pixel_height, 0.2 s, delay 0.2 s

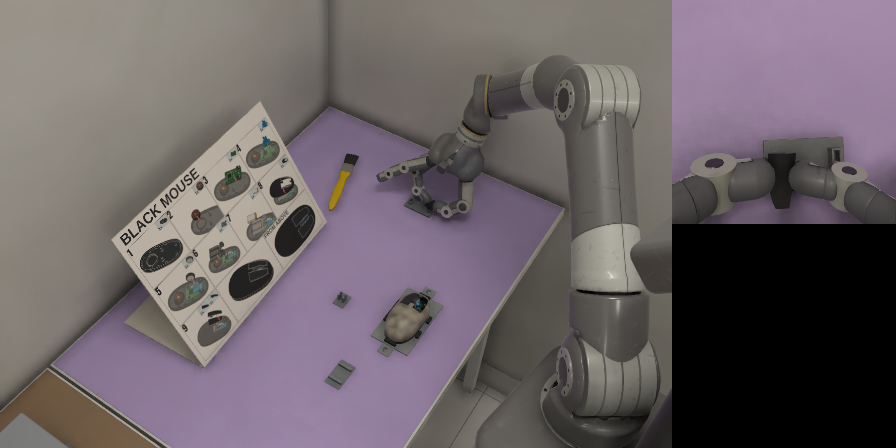R 202 1202 1157, -37 91 -17, -76 -20 62, 8, tips 0 -18 157, 30 114 165, 0 13 160, -30 114 166. Base. Camera 1220, 0 74 68, 100 0 0

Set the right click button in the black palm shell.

R429202026500500500492t500502499i500490507m500496499r500495503 B500500500
